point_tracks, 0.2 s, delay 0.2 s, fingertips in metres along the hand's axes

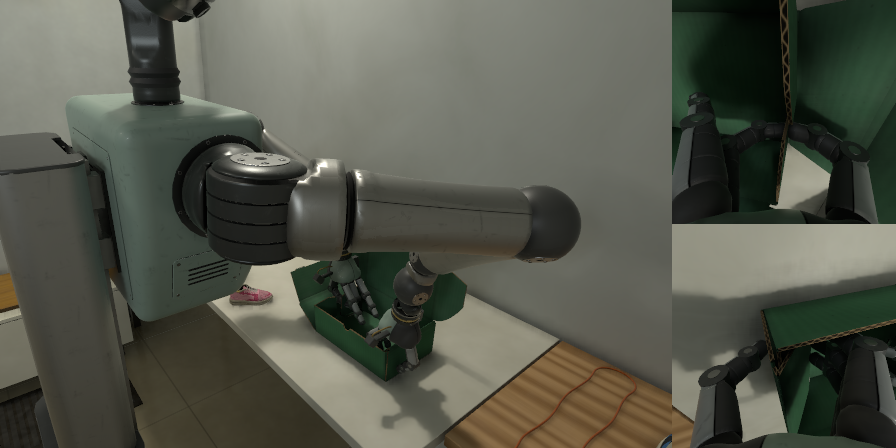R 129 305 1021, -10 79 60, -62 -52 59, 47, tips 0 -26 144, 23 39 146, 0 39 146, -23 38 146. L 29 224 1219, 11 95 30, -63 -17 76, 0, tips 0 12 128, 23 -87 141, 0 -4 130, -23 -89 140. Base. Camera 702, 2 -93 -38
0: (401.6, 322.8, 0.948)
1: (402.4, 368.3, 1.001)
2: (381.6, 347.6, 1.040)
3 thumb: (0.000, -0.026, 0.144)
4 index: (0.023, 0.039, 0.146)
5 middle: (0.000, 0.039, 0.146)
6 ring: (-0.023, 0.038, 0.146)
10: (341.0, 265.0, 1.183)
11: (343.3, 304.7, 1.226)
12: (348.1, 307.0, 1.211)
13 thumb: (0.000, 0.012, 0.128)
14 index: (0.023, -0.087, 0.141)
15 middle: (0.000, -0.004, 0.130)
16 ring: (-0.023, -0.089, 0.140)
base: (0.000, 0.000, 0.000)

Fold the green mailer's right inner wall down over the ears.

0: (399.6, 324.7, 0.952)
1: (399.9, 368.5, 1.005)
2: (384.8, 354.4, 1.035)
3 thumb: (0.000, -0.015, 0.142)
4 index: (0.023, 0.029, 0.145)
5 middle: (0.000, 0.030, 0.145)
6 ring: (-0.023, 0.028, 0.146)
10: (341.0, 265.6, 1.184)
11: (343.3, 305.4, 1.227)
12: (348.1, 307.7, 1.212)
13 thumb: (0.000, -0.003, 0.118)
14 index: (0.023, -0.089, 0.140)
15 middle: (0.000, 0.018, 0.112)
16 ring: (-0.023, -0.090, 0.140)
